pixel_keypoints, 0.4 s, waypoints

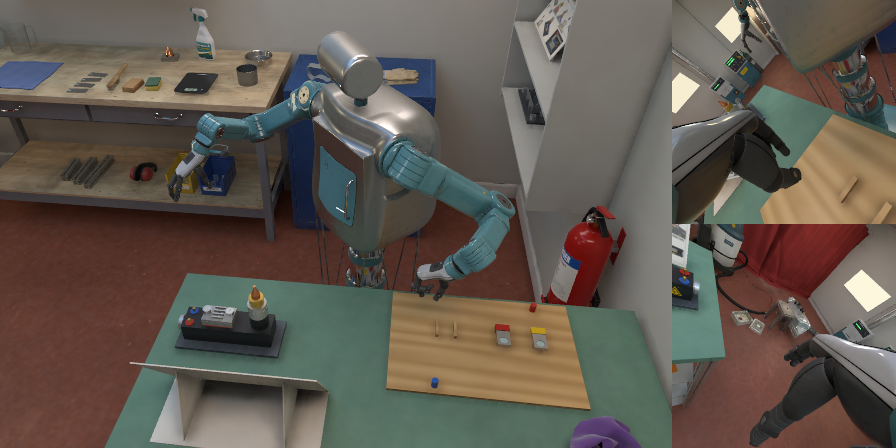R -463 -105 1803, 1 77 64, -84 35 -41, 96, tips 15 -12 123, 21 106 124, 4 106 125. L 253 193 1515, 1 78 63, 94 21 -28, 12, tips 15 -28 124, 15 -66 125, 6 -44 75. Base. Camera 1283, -1 -77 -64

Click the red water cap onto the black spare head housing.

R350404500 L642551526639598528631599521t500500500i499500500m500501500 B500500500
